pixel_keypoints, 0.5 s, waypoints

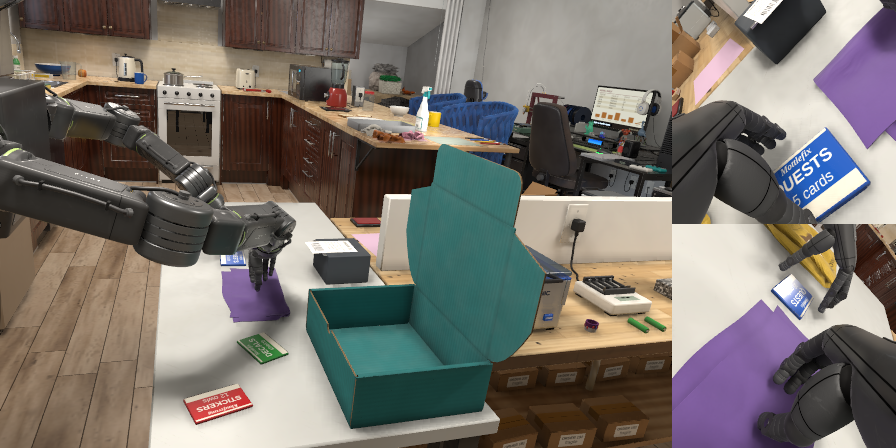R -179 130 1139, -10 94 33, -28 -35 89, 26, tips 13 20 104, 18 59 105, 3 59 105, -11 59 102, -23 61 92. L -264 66 1308, -7 95 31, -97 0 -23, 79, tips 13 7 104, 18 -85 106, 3 -85 106, -10 -86 102, -24 -85 87. Base. Camera 1302, 9 -95 -31

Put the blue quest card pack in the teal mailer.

R422521505421603502418587507t500499500i500501500m500500500r500500500l500501500 L397478501379545502415543501t500500500i500499500m500500500r500500500l500501500 B500500500
